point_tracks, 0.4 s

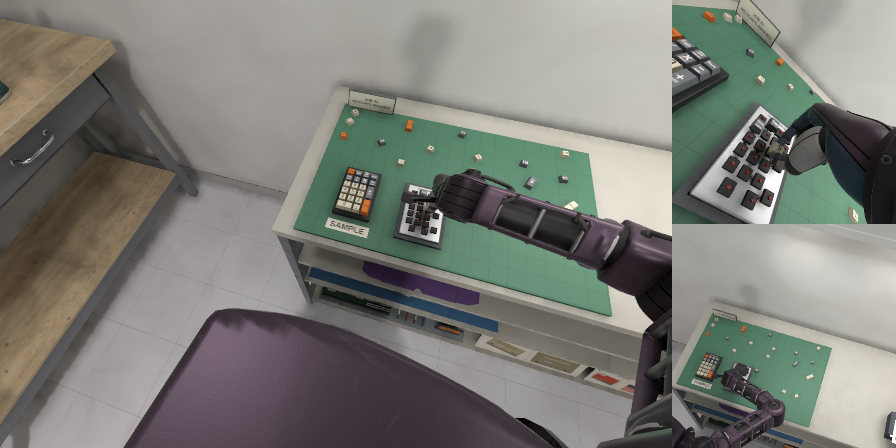R 214 -43 624, 0 46 89, 32 -84 43, 5, tips 13 26 104, 13 50 105, 5 37 57, -8 35 50, -17 34 46. Base. Camera 587, 0 -46 -89
0: (450.1, 169.9, 0.518)
1: (429.6, 208.1, 0.619)
2: (431.5, 199.2, 0.630)
3: (0.013, 0.026, 0.104)
4: (0.013, 0.050, 0.105)
5: (0.005, 0.037, 0.057)
6: (-0.008, 0.035, 0.050)
7: (-0.017, 0.034, 0.046)
base: (0.000, 0.000, 0.000)

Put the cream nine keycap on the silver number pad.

0: (448.9, 171.7, 0.523)
1: (428.7, 209.7, 0.624)
2: (430.8, 200.1, 0.635)
3: (0.013, 0.024, 0.104)
4: (0.013, 0.052, 0.105)
6: (-0.008, 0.035, 0.051)
7: (-0.017, 0.034, 0.045)
